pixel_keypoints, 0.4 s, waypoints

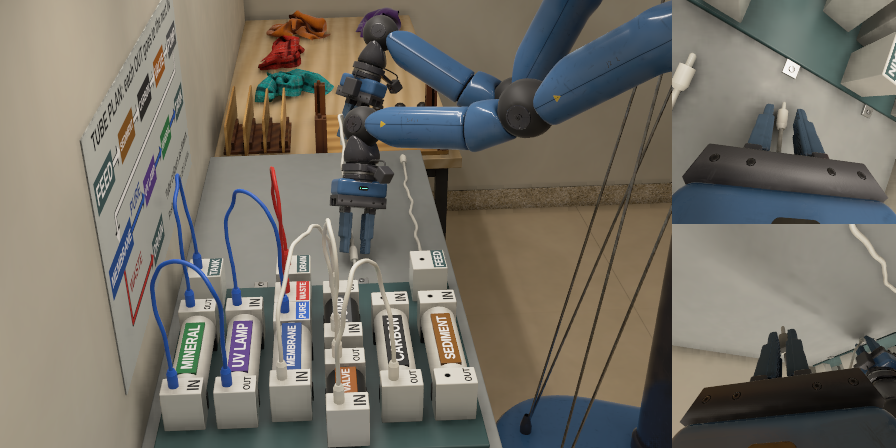R 24 -193 1885, -31 94 10, 73 31 -61, 13. L 35 42 1624, -7 100 -2, -95 -7 -31, 29. Base. Camera 848, -3 -88 -48

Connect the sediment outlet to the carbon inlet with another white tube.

R528285500507363498514366502 L522436500512532503523533497 B500500500
